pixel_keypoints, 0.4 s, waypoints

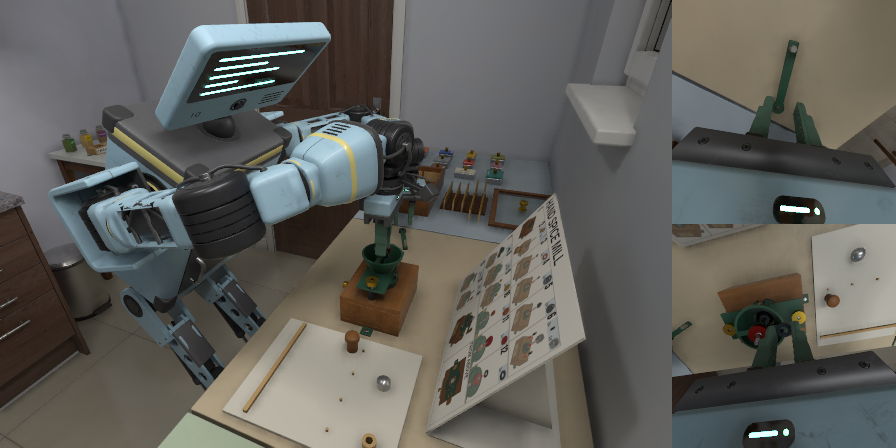R 93 43 737, 3 88 47, -37 45 -82, 21. L 198 -12 1103, 3 88 47, -100 -1 8, 30. Base. Camera 577, -3 -88 -48

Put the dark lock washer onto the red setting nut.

R548421542548498534544508546 L568436500557492499574493499
